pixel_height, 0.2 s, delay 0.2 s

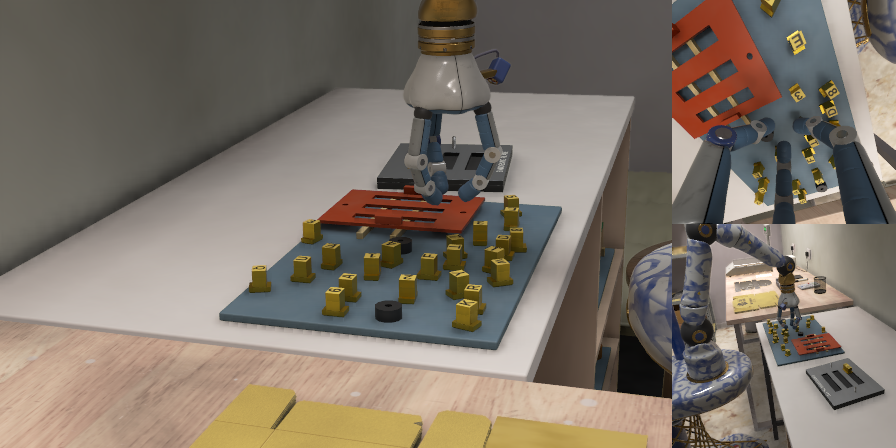R 110 317 1107, 0 100 1, 25 1 -97, 25, tips 0 -21 147, 17 10 146, -17 10 146. Base. Camera 395, -1 31 95, 100 3 0

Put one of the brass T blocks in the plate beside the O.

R454211070499445500499t500500500i500500500m500500500 B500500500
